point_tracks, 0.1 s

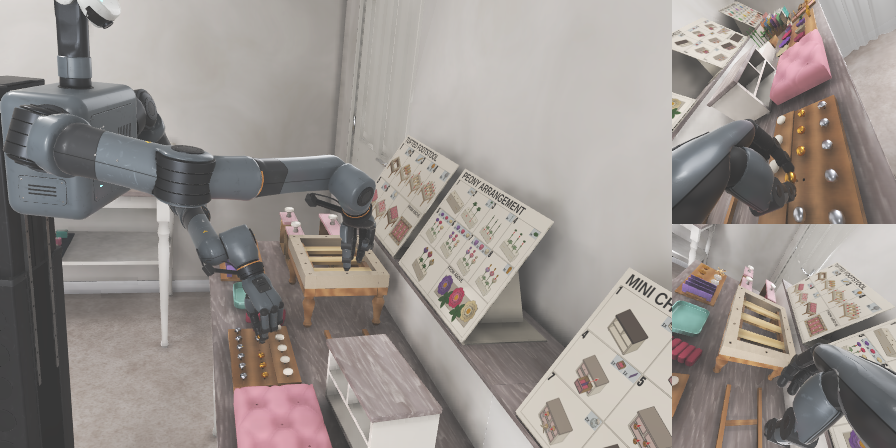R 34 79 1371, -8 95 31, 30 -28 91, 42, tips 17 17 124, 26 76 124, 6 76 125, -13 40 66. L -172 256 1418, -1 93 37, -67 -28 69, 1, tips 15 -34 123, 25 -59 125, 6 -44 70, -13 -40 62. Base. Camera 759, 8 -95 -32
0: (355.2, 207.3, 1.333)
1: (346.2, 262.7, 1.343)
2: (354.0, 253.7, 1.399)
3: (0.017, 0.017, 0.124)
4: (0.026, 0.076, 0.124)
5: (0.006, 0.076, 0.125)
6: (-0.013, 0.040, 0.066)
10: (259.2, 287.2, 1.374)
11: (258.3, 331.2, 1.426)
12: (263.6, 334.9, 1.411)
13: (0.015, -0.034, 0.123)
14: (0.025, -0.059, 0.125)
15: (0.006, -0.044, 0.070)
16: (-0.013, -0.040, 0.062)
base: (0.000, 0.000, 0.000)

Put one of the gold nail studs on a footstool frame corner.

0: (355.2, 207.2, 1.334)
1: (346.2, 262.7, 1.343)
2: (354.0, 253.7, 1.400)
5: (0.006, 0.075, 0.125)
6: (-0.013, 0.041, 0.066)
10: (262.6, 270.5, 1.392)
11: (261.6, 314.6, 1.444)
12: (266.7, 317.9, 1.430)
13: (0.019, -0.043, 0.121)
14: (0.024, -0.049, 0.121)
15: (0.006, -0.044, 0.067)
16: (-0.013, -0.040, 0.059)
